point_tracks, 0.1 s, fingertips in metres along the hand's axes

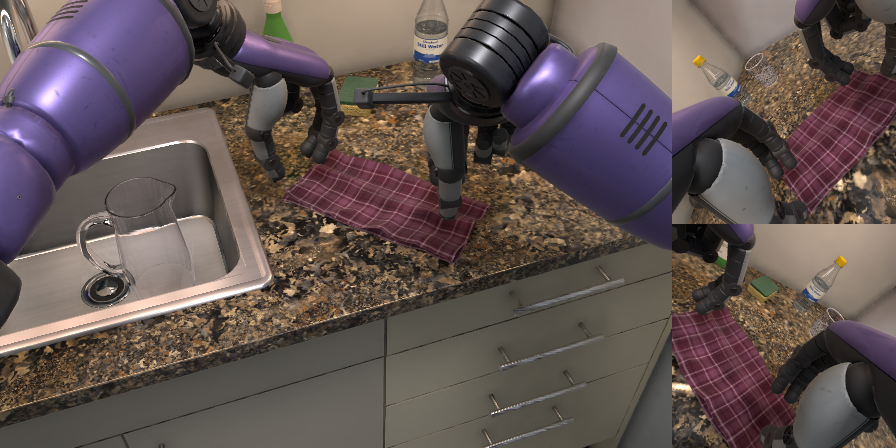R 165 -54 993, 5 75 66, 11 -67 74, 50, tips 26 43 218, 41 119 219, 11 120 220, -17 70 115, -37 68 104. L -64 -107 1063, 2 75 66, -73 46 -50, 51, tips 26 -44 218, 41 -121 219, 11 -121 219, -17 -70 115, -38 -68 104. Camera 713, -4 -74 -67
0: (452.1, 117.8, 0.913)
1: (447.3, 202.0, 0.967)
2: (446.6, 172.3, 1.019)
3 thumb: (0.026, 0.043, 0.218)
4 index: (0.041, 0.119, 0.219)
5 middle: (0.011, 0.120, 0.220)
6 ring: (-0.017, 0.070, 0.115)
7 little: (-0.037, 0.068, 0.104)
10: (289.4, 88.8, 0.984)
11: (277.0, 165.1, 1.045)
12: (311.0, 146.6, 1.081)
13 thumb: (0.026, -0.044, 0.218)
14 index: (0.041, -0.121, 0.219)
15 middle: (0.011, -0.121, 0.219)
16 ring: (-0.017, -0.070, 0.115)
17 little: (-0.038, -0.068, 0.104)

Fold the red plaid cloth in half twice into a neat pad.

0: (453.6, 115.1, 0.911)
1: (448.8, 199.9, 0.964)
2: (446.6, 170.5, 1.016)
4 index: (0.041, 0.120, 0.219)
6 ring: (-0.017, 0.071, 0.115)
10: (288.3, 86.6, 0.982)
11: (276.8, 163.5, 1.043)
12: (310.3, 144.6, 1.079)
17 little: (-0.037, -0.068, 0.104)
